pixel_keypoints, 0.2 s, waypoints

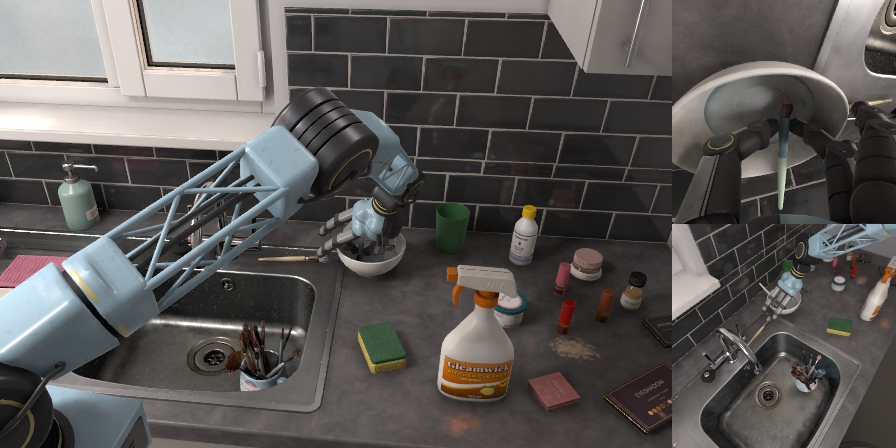R 61 60 1492, -25 56 79, -97 -20 -16, 10, tips 0 -18 175, 30 96 176, 0 15 178, -30 96 176. Camera 1930, -1 -83 -55

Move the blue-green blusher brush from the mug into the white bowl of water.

R539494500532537501516533500t500494501i500522486m500506500r500522486
